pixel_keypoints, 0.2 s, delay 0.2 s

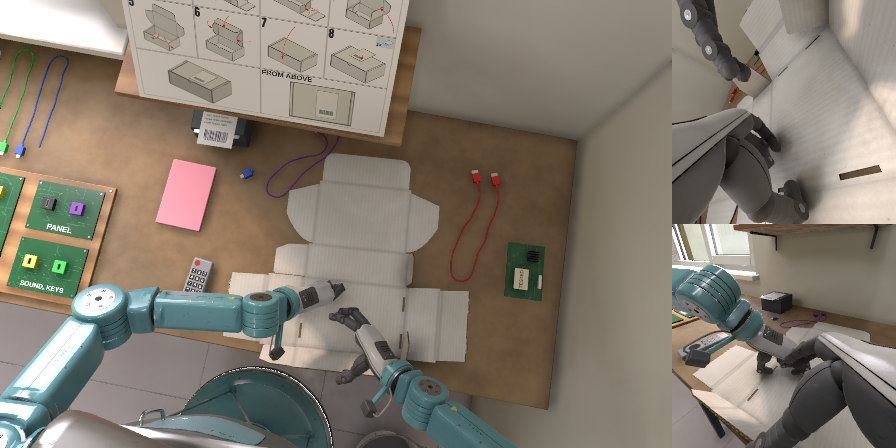R 4 240 1158, -65 21 73, -7 -97 22, 96, tips 15 -14 121, 21 107 123, 4 109 123. L -45 152 1286, -6 4 100, -94 33 -6, 26, tips 16 -18 106, 16 -75 106, 6 -44 74. Base. Camera 1286, 0 -22 -98

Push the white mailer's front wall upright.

R544675546503731534502645546t500498500i500503499m500502500 L480612507466611506490598507t500500500i499498503m500500500 B500500500
